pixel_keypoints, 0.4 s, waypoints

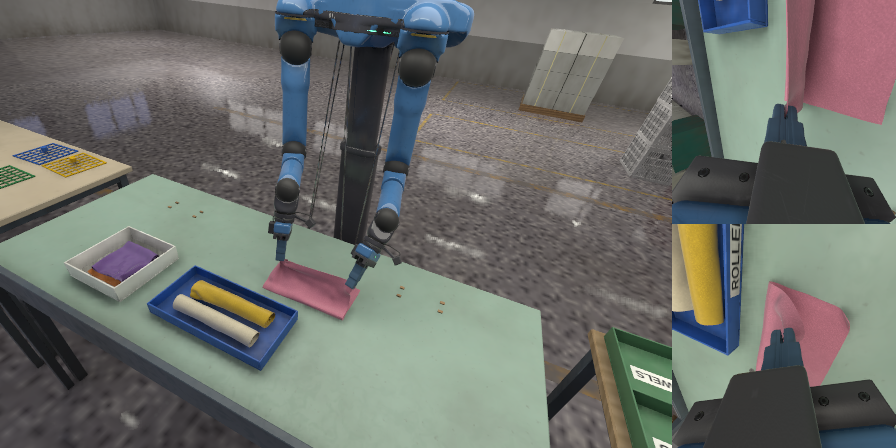R -183 107 1073, -14 96 26, -2 -26 97, 2. L 47 183 1002, -49 87 -1, 40 23 89, 2. Base. Camera 824, 8 -81 -58

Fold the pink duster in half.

R451496526448547536448544527 L535535540517584531516584540 B500500500
